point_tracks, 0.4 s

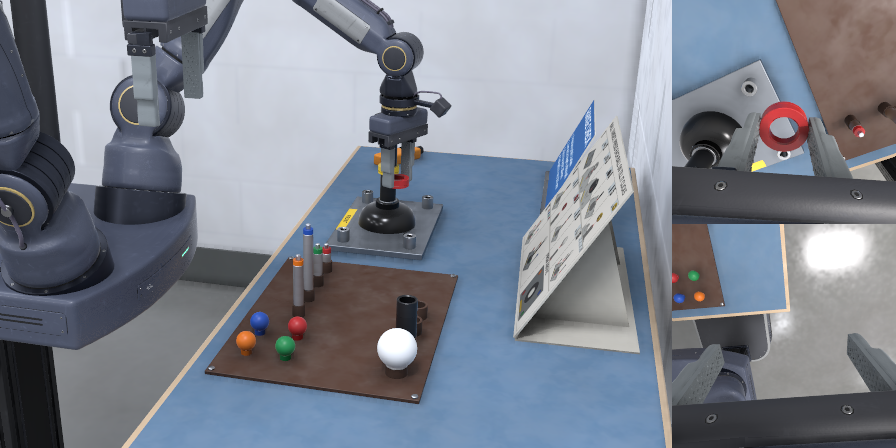R -177 -134 1011, -1 93 37, -24 36 -90, 110. L 111 -84 1695, 0 93 37, -68 27 -68, 41. Base. Camera 1482, 1 -93 -37
0: (164.6, -14.7, 0.966)
1: (194.0, 85.3, 1.069)
2: (145.7, 114.5, 0.952)
10: (398.0, 111.7, 1.651)
11: (385.6, 180.3, 1.674)
12: (407.0, 172.4, 1.716)
base: (0.000, 0.000, 0.000)

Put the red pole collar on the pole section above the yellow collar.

0: (164.5, -14.8, 0.966)
1: (193.9, 85.2, 1.069)
2: (145.6, 114.4, 0.952)
10: (393.3, 72.7, 1.711)
11: (383.3, 138.8, 1.739)
12: (400.0, 133.3, 1.772)
